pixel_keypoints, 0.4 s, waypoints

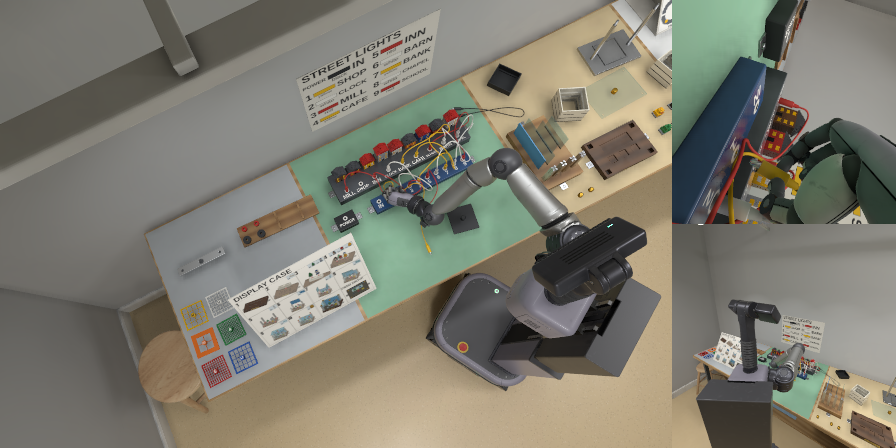R 195 -127 1708, -15 -65 75, -99 7 -14, 2, tips 14 28 90, 16 46 91, 6 38 52, -9 37 46. Base. Camera 1687, -9 -27 -96

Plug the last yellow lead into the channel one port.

R563481510555448508552448509t502510496i502490493m500500500r500500500 B500500500
